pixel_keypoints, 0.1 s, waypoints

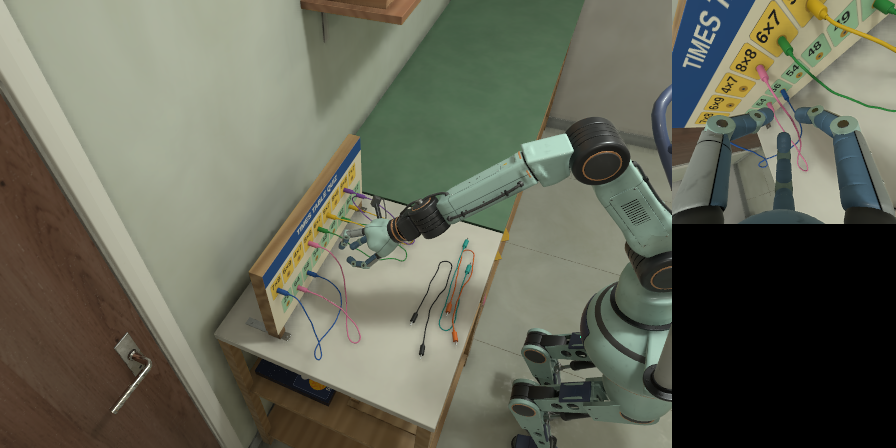R 35 66 1300, -69 32 65, 70 52 49, 29, tips 0 -22 147, 20 11 147, -19 11 147. Base. Camera 1198, -6 -68 -73

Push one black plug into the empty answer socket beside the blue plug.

R566519522523546505537556514t500500500i500500500m500500500 B501500500
